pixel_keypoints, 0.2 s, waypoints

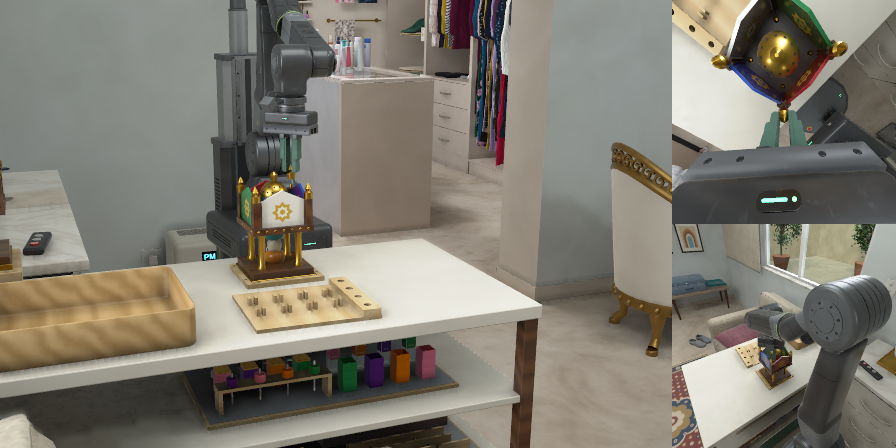R -98 -127 1859, 0 97 25, -91 -10 40, 12. Base. Camera 564, 0 -97 -25

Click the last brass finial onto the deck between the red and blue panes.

R454332501459414502450414499 B500500500
